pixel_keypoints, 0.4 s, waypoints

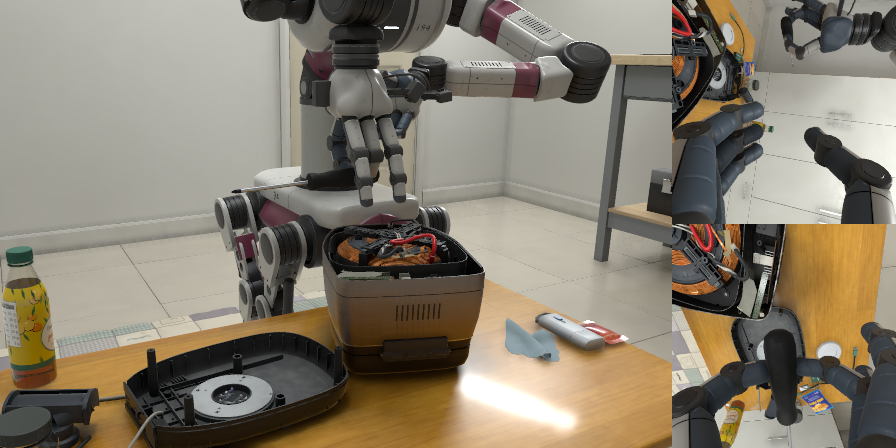R 25 -56 841, 0 97 26, 41 24 -88, 18, tips 0 -20 128, 23 78 145, 0 16 131, -23 78 145. L 65 -192 1103, -51 44 -74, -17 -90 -41, 39, tips 0 29 145, 23 -28 147, 0 -28 147, -23 -28 147. Camera 477, 1 -97 -26

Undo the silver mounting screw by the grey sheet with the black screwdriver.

R541247563540377553540380568t500515491i500500500m500476485r500500500 L564306497532306495537359496t500500500i500500500m500500500r500500500
